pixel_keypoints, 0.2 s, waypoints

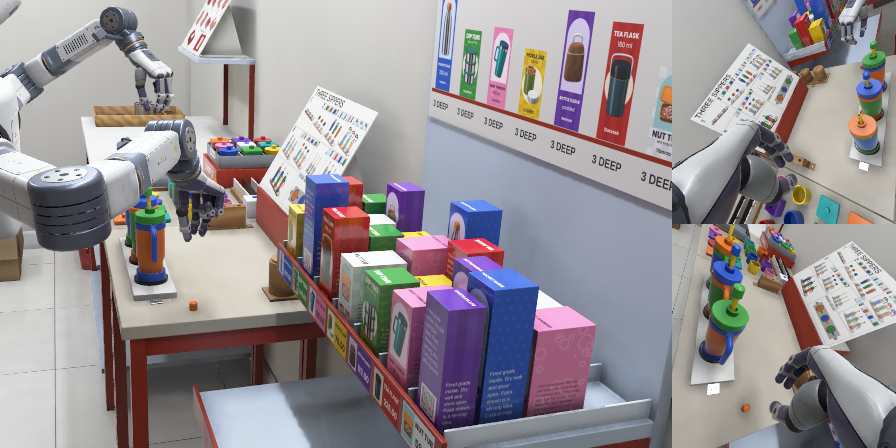R -271 14 1477, -5 95 30, 32 -27 91, 24, tips 15 27 124, 24 66 125, 6 67 125, -10 40 66, -22 39 60. L -448 -287 1907, -5 96 29, -93 -15 34, 15, tips 15 -32 124, 24 -62 125, 6 -62 125, -10 -40 66, -22 -39 60. Base. Camera 1471, 5 -95 -29

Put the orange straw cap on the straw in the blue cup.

R358463510352559509365548512t499499500r500500500l500500500 L317250500t500500500i500500500m500500500r500500499l500500500
